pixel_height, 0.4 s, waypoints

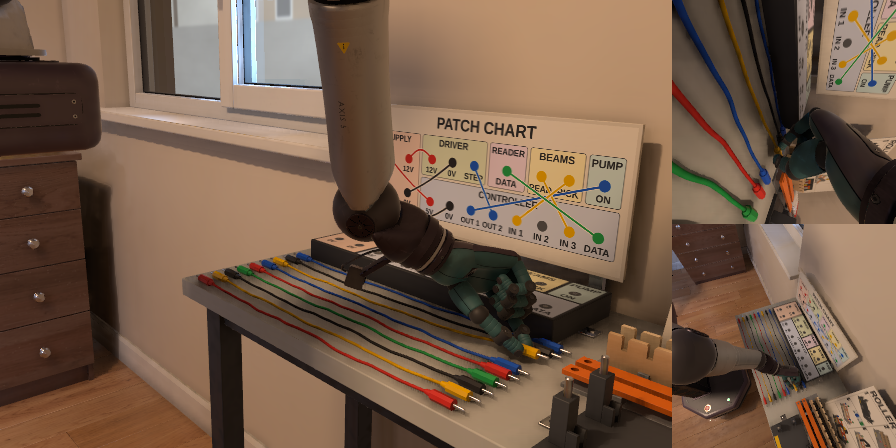R 216 311 680, 52 68 -52, 70 0 71, 1, tips 15 35 124, 16 57 126, 7 44 66, -10 41 59, -21 40 53. Base. Camera 332, 0 25 97, 100 -1 0

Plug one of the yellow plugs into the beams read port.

R521323040500500500499t501505499i501494498m500500500r500501499l500500500 B500500500
